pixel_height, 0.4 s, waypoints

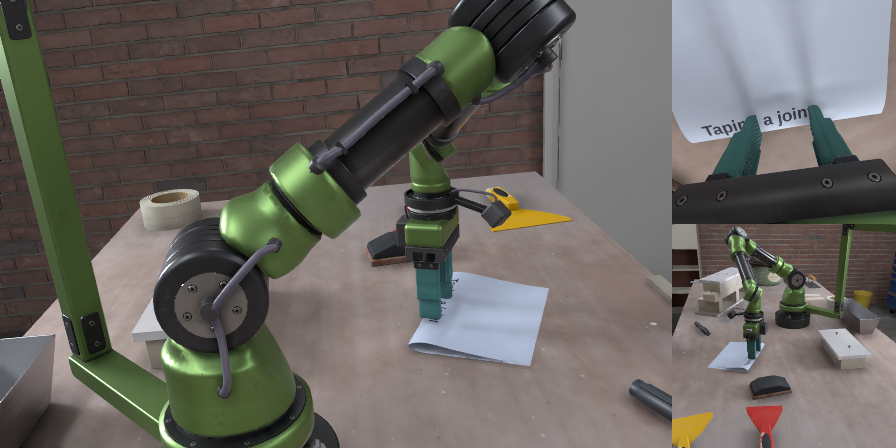R 98 401 804, -1 100 0, -38 0 -92, 52. Camera 424, -3 33 94, 100 10 0

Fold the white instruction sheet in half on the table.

R436306010500500500490
